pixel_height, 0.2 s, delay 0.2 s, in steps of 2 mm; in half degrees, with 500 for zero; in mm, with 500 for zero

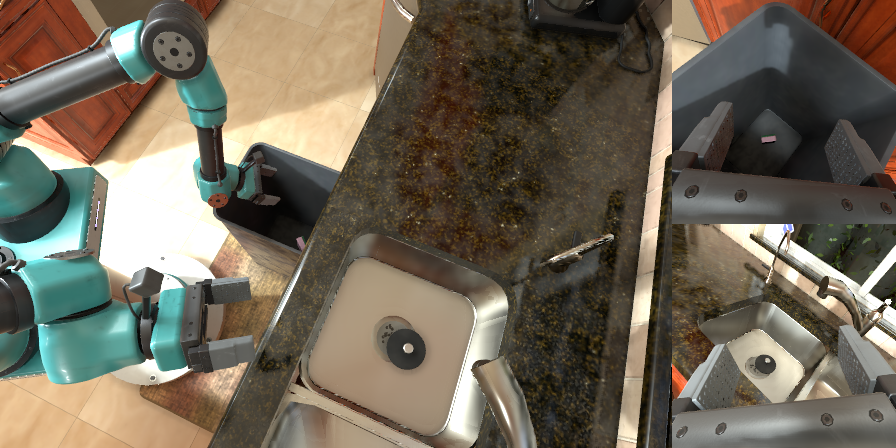R -114 505 69, 97 14 17, 22 -53 -82, 94. L -173 992 521, 79 61 12, 16 0 -99, 88. Camera 1634, 2 93 37, 100 -2 0

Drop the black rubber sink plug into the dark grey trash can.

R260318559505503506500 L271177329500496500500
